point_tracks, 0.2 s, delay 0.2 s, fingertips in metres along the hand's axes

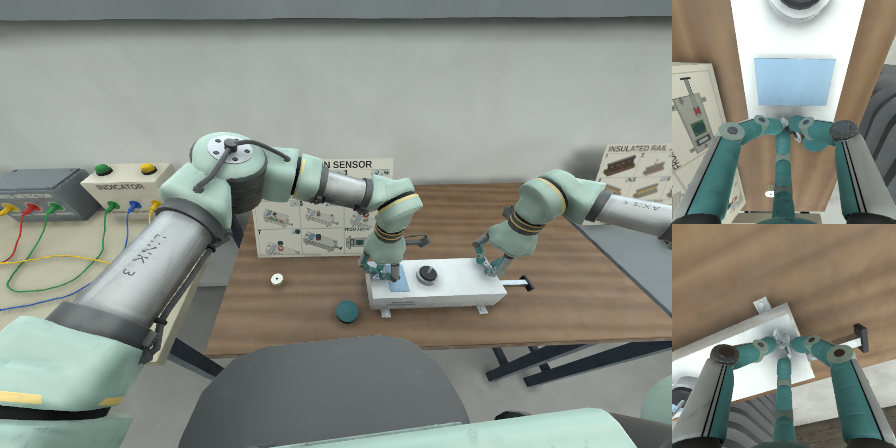R 409 108 600, 0 69 72, 63 56 -54, 22, tips 0 -19 147, 16 10 147, -16 10 147. L 112 124 586, 0 69 72, 55 60 -58, 7, tips 0 15 144, 8 -5 142, -8 -6 141. Base. Head -6 46. Camera 597, 0 -69 -72
0: (513.5, 233.9, 0.513)
1: (480.1, 258.4, 0.611)
2: (495.6, 268.7, 0.588)
3 thumb: (0.000, -0.019, 0.147)
4 index: (0.016, 0.010, 0.147)
5 middle: (-0.016, 0.010, 0.147)
10: (384.9, 241.1, 0.499)
11: (381.1, 274.2, 0.578)
12: (374.3, 266.6, 0.594)
13 thumb: (0.000, 0.015, 0.144)
14 index: (0.008, -0.005, 0.142)
15 middle: (-0.008, -0.006, 0.141)
base: (0.000, 0.000, 0.000)
head: (-0.098, 0.799)

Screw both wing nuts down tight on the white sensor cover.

0: (513.3, 234.1, 0.514)
1: (480.0, 258.6, 0.611)
2: (495.6, 268.8, 0.589)
4 index: (0.016, 0.009, 0.147)
10: (387.9, 243.8, 0.496)
11: (379.4, 278.0, 0.572)
12: (380.8, 267.9, 0.593)
14 index: (0.010, -0.002, 0.142)
15 middle: (-0.014, -0.008, 0.144)
